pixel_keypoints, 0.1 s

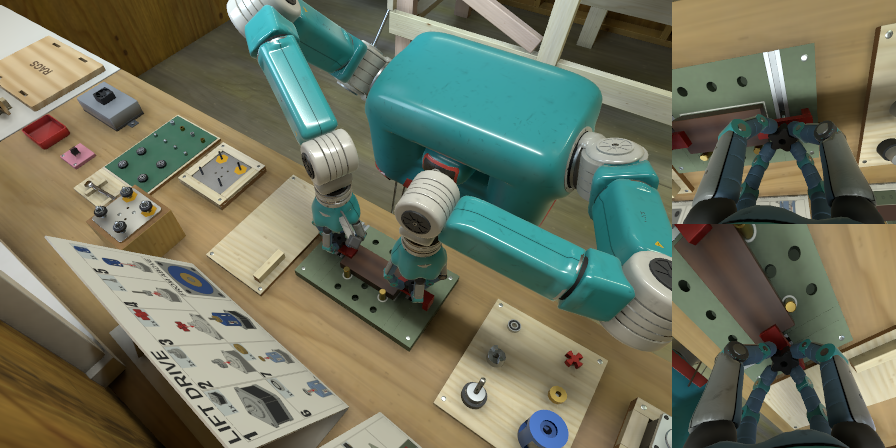R 6 27 822, 7 59 80, -90 -30 30, 24, tips 0 -20 123, 18 0 122, 0 17 123, -20 0 123. L 135 103 752, 6 60 79, 100 -1 -8, 23, tips 0 14 123, 19 0 122, 0 -22 123, -18 0 122. Base. Camera 735, -7 -60 -79

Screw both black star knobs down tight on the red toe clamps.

R497459501509524502496515499t500510495i492497497m498491496r515497494 L583528500586588501569587499t500499499i493497497m500513494r506497498 B500500500
